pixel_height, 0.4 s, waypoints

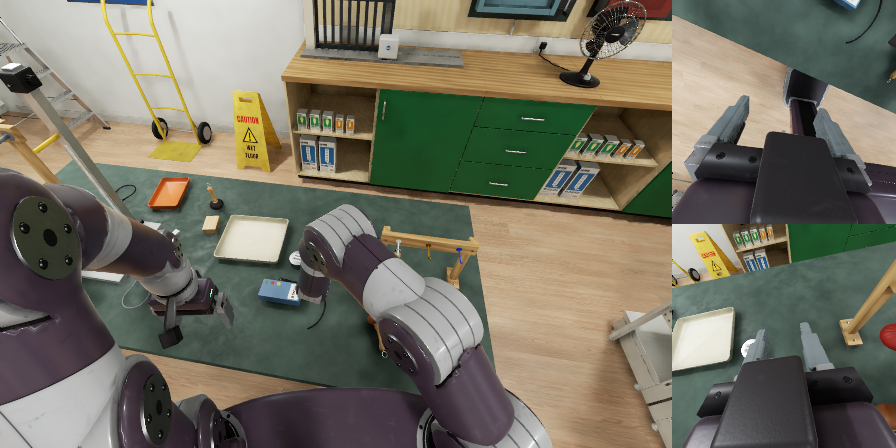R -27 719 536, 12 51 85, 99 1 -14, 46. L -266 584 258, 0 100 0, 100 0 4, 94. Base. Camera 900, 0 75 66, 100 0 0

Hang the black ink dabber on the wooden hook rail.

R326247180500500500500 L201319315500500500500 B574598522
